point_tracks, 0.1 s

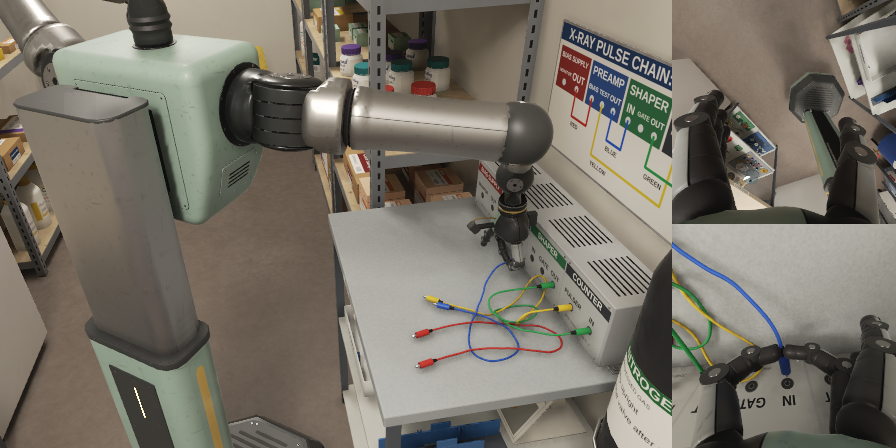R 399 90 1264, 11 81 57, -15 -55 82, 1, tips 0 -12 129, 23 88 140, 0 7 131, -23 87 140. L -444 -290 1409, 4 84 54, 88 22 -42, 126, tips 0 76 145, 23 -74 147, 0 -74 147, -23 -74 147. Camera 819, -4 -84 -54
0: (510.1, 219.7, 1.196)
1: (508.4, 264.7, 1.255)
2: (504.7, 259.1, 1.273)
3: (0.000, -0.012, 0.129)
4: (0.023, 0.088, 0.140)
5: (0.000, 0.007, 0.131)
6: (-0.023, 0.087, 0.140)
10: (153.5, 64.7, 1.344)
11: (185.3, 114.8, 1.378)
12: (143.1, 107.3, 1.439)
13: (0.000, 0.076, 0.145)
14: (0.023, -0.074, 0.147)
15: (0.000, -0.074, 0.147)
16: (-0.023, -0.074, 0.147)

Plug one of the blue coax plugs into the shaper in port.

0: (516.6, 217.8, 1.195)
1: (513.6, 263.1, 1.255)
2: (510.0, 257.8, 1.271)
3: (0.000, -0.009, 0.127)
4: (0.023, 0.089, 0.138)
5: (0.000, 0.002, 0.128)
10: (153.6, 64.7, 1.345)
11: (185.5, 114.8, 1.378)
12: (143.3, 107.3, 1.439)
